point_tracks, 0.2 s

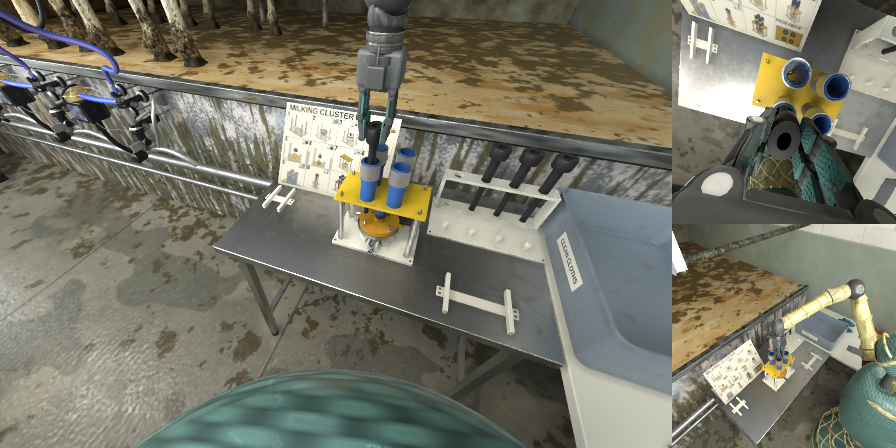R 83 -202 549, 1 70 71, 94 25 -25, 32. Camera 623, 0 -70 -71
0: (380.8, 64.5, 0.463)
1: (362.2, 126.7, 0.555)
2: (386.1, 130.5, 0.542)

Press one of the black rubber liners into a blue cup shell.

0: (379.3, 80.4, 0.482)
1: (363.4, 138.4, 0.573)
2: (382.6, 141.6, 0.562)
